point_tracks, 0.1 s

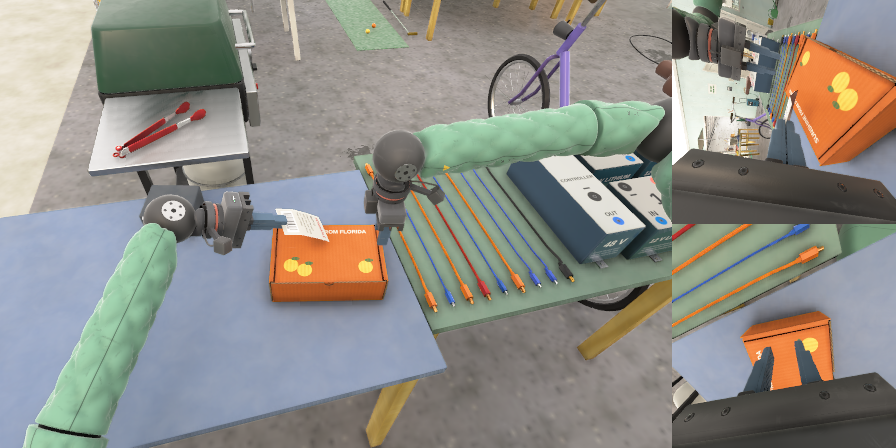R 96 18 816, -5 64 77, 5 77 -64, 30. L -115 -5 793, 87 2 50, -37 70 61, 0. Base. Camera 759, 5 -66 -75
0: (389.3, 191.8, 0.724)
1: (378.9, 222.5, 0.832)
2: (381.9, 241.0, 0.800)
10: (219.7, 219.4, 0.733)
11: (277.6, 224.1, 0.799)
12: (280.3, 217.3, 0.786)
base: (0.000, 0.000, 0.000)

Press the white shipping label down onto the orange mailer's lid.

0: (389.3, 191.8, 0.724)
1: (378.9, 222.5, 0.832)
2: (381.9, 241.0, 0.801)
10: (236.7, 215.4, 0.744)
11: (294.1, 226.7, 0.798)
12: (297.1, 220.3, 0.785)
